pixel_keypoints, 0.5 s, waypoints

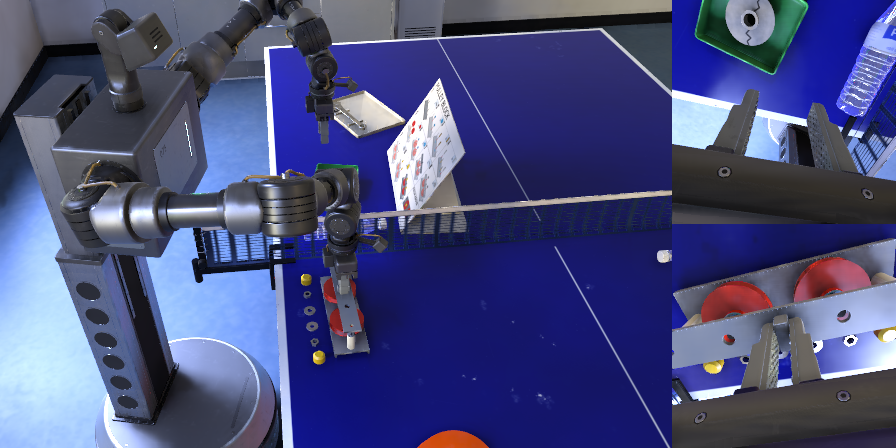R 17 145 1510, 1 78 63, 15 62 -77, 12. L -35 -249 1785, 1 78 63, 13 62 -77, 44. Camera 1160, -1 -78 -63

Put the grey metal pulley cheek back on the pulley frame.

R506543508505595505506604511 L486306500488374500485356500
